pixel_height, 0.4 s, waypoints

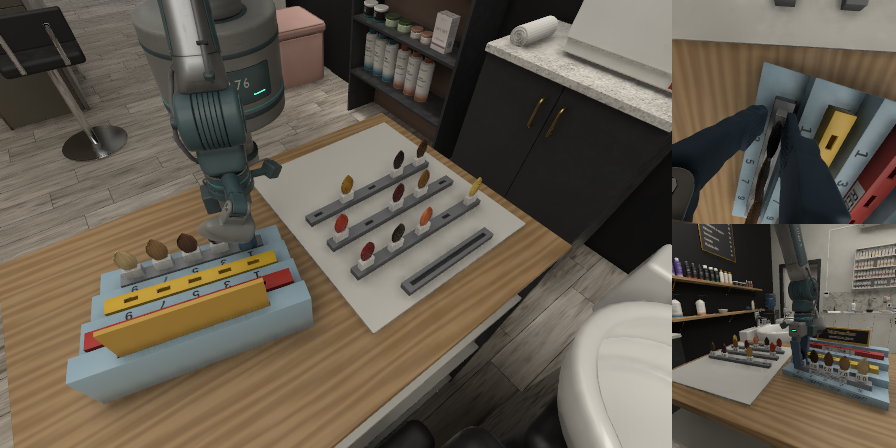R -153 493 384, 0 100 0, 37 0 -93, 22. Base. Camera 551, 1 76 65, 100 -2 0

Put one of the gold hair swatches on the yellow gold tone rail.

R244235072500500500500
